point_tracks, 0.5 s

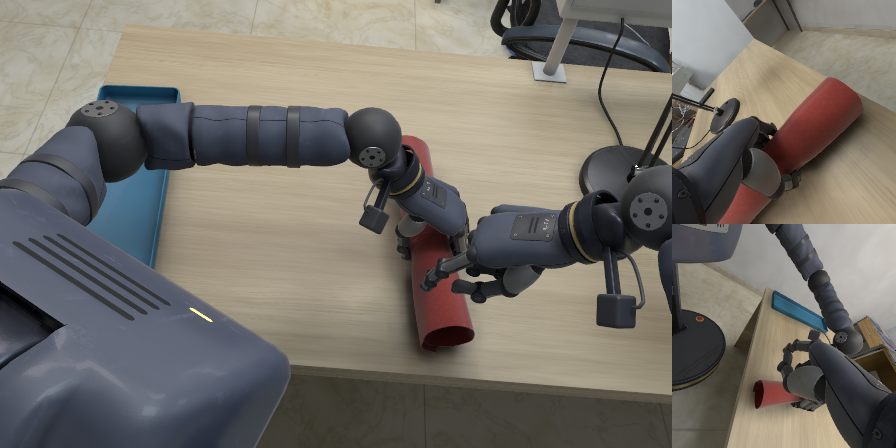R 163 77 737, -7 59 81, -93 -33 16, 0, tips 33 78 94, 29 110 121, 5 40 64, -10 38 58, -22 37 55. L 128 42 953, -8 59 80, -98 -17 3, 38, tips 19 -21 124, 20 -80 126, 1 -68 131, -13 -71 123, -27 -87 110. Camera 821, 7 -59 -81
0: (516.2, 230.2, 0.640)
1: (493.7, 297.2, 0.735)
2: (476.0, 290.7, 0.739)
3: (0.033, 0.078, 0.094)
4: (0.029, 0.110, 0.121)
5: (0.005, 0.040, 0.064)
6: (-0.010, 0.038, 0.058)
7: (-0.022, 0.037, 0.055)
10: (443.3, 200.2, 0.857)
11: (405.5, 249.2, 0.954)
12: (446.2, 256.3, 0.952)
13: (0.019, -0.021, 0.124)
14: (0.020, -0.080, 0.126)
15: (0.001, -0.068, 0.131)
16: (-0.013, -0.071, 0.123)
17: (-0.027, -0.087, 0.110)

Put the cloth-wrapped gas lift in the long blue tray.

0: (515.6, 231.2, 0.638)
1: (493.2, 298.0, 0.734)
2: (475.4, 291.6, 0.737)
3: (0.033, 0.078, 0.095)
4: (0.029, 0.111, 0.121)
10: (388.1, 151.4, 0.809)
11: (360.6, 209.3, 0.906)
12: (391.4, 214.6, 0.905)
13: (0.018, -0.053, 0.115)
14: (0.021, -0.072, 0.125)
15: (0.005, -0.041, 0.120)
16: (-0.012, -0.063, 0.121)
17: (-0.027, -0.089, 0.110)
